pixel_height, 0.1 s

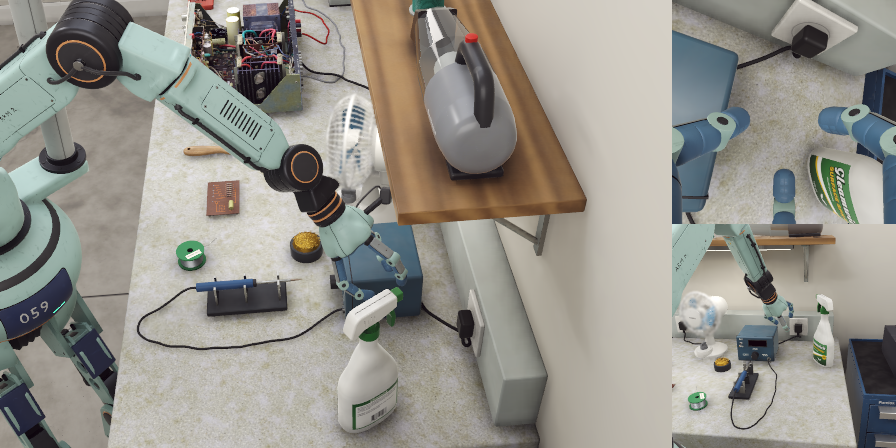R 62 984 927, 58 79 -21, -17 -13 -98, 57, tips 0 -36 146, 31 18 146, -32 18 147. Camera 1138, -1 68 73, 100 2 0

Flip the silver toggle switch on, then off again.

R360262167471488517501t500500501i500500500m499500500
